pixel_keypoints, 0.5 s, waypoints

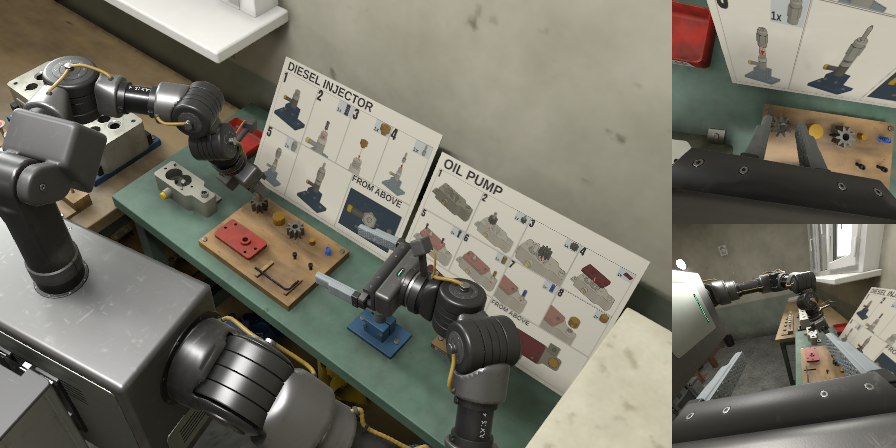R 14 51 1165, -81 -37 44, 57 -63 53, 110. L -173 -80 1566, 31 38 87, 71 51 -48, 34. Camera 1191, -1 -67 -74

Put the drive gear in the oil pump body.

R571590500 L398417510430462510414444509
